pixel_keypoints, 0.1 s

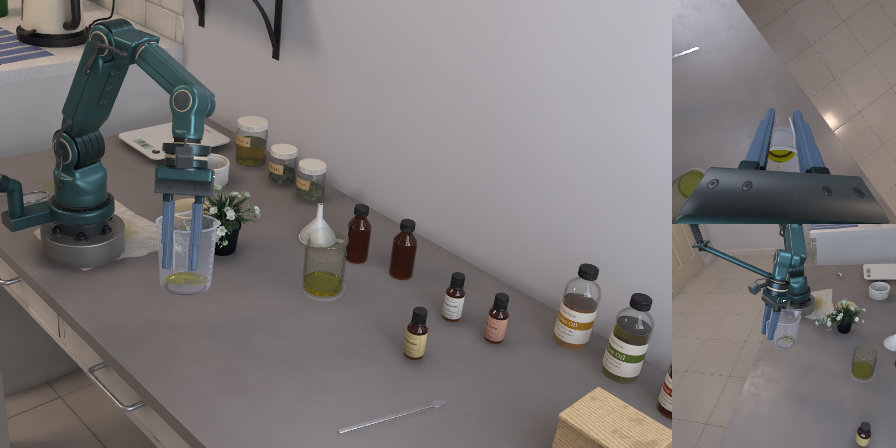R -228 55 1232, -7 100 6, -100 -7 -6, 26. Camera 1562, 9 -88 -46

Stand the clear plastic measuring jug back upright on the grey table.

R315465491315587498302584501
